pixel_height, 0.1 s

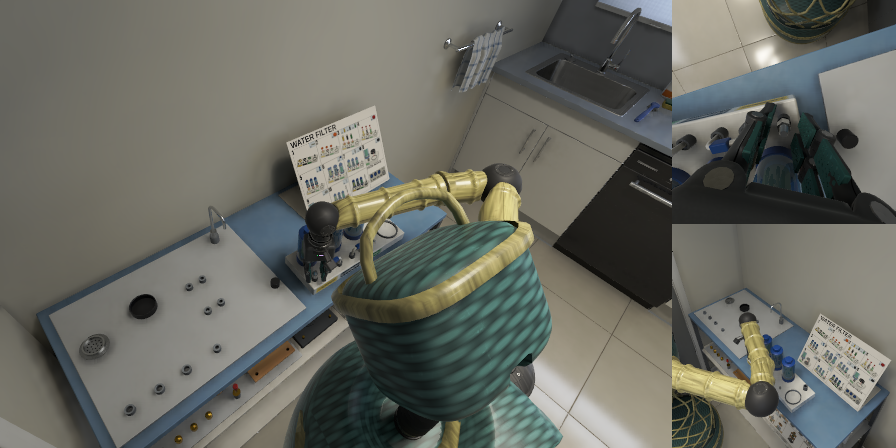R 45 911 641, 0 100 1, -99 0 -17, 32. Camera 986, 8 73 67, 99 -11 0

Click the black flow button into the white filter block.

R315265103499499500500
